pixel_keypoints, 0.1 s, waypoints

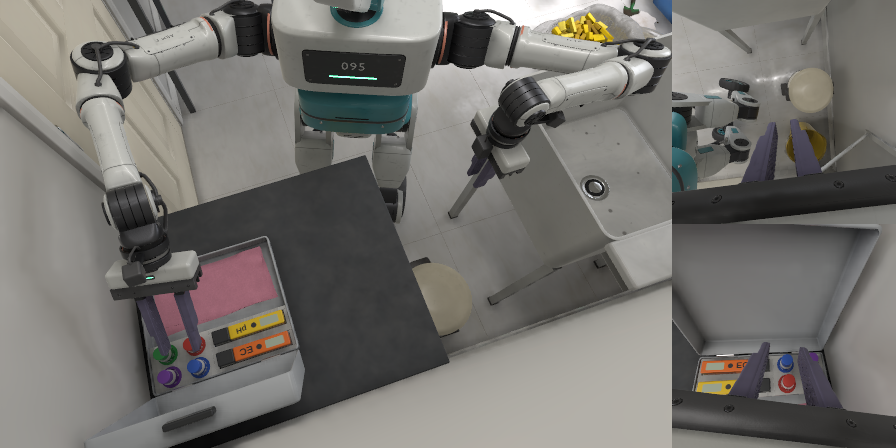R -268 206 728, 11 89 44, -99 13 -2, 42. L 307 -103 922, 2 36 93, 31 88 -35, 20. Base. Camera 921, -2 -36 -93

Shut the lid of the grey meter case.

R318586391363689356322705352 L657384501643440501635416501 B500500500
